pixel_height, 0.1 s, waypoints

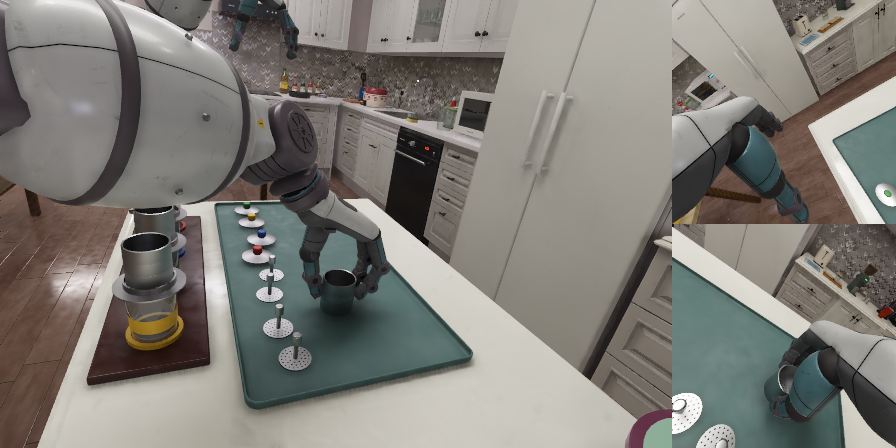R 37 309 486, 0 100 0, 94 0 35, 45, tips 22 25 153, 30 90 154, 5 91 154. L -183 -31 992, 0 100 0, -92 0 -38, 119, tips 22 14 152, 30 -130 154, 6 -130 154. Camera 353, 4 39 92, 99 -11 0

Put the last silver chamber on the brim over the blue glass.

R337279052500500500486t501508499i500494499m500495499 L263047383500500500500
